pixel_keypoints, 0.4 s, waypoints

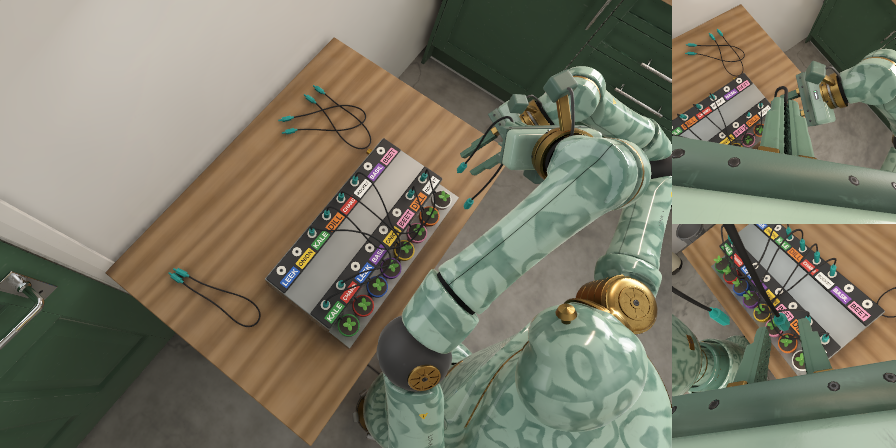R 272 -124 860, -70 48 53, -39 -88 28, 30. L 268 -140 645, -5 -43 90, 100 -2 4, 3. Base. Camera 1030, 5 -32 -95

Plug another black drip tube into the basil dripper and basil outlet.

R681357497632426497620394497 L717392500687358500668359499 B500500500
